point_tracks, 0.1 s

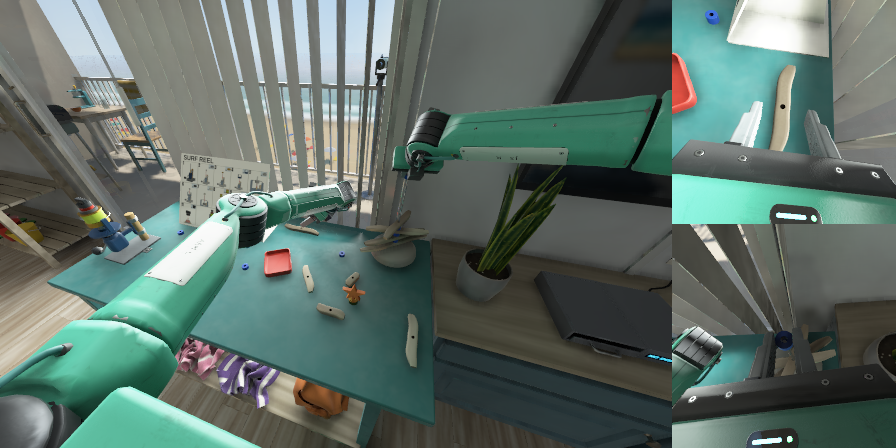R 207 -143 635, 13 11 99, 99 10 -14, 20. L -114 -17 892, -68 41 61, 33 -57 75, 52. Base. Head 17 36. Camera 599, -1 -79 -61
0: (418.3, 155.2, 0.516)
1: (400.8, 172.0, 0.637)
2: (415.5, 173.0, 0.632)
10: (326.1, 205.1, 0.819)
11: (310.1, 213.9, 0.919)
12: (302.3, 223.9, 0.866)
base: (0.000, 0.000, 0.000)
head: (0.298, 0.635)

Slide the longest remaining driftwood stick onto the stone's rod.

0: (418.0, 156.3, 0.518)
1: (404.3, 173.1, 0.638)
2: (411.7, 173.6, 0.635)
10: (325.5, 205.5, 0.821)
11: (309.6, 214.3, 0.921)
12: (301.9, 224.3, 0.867)
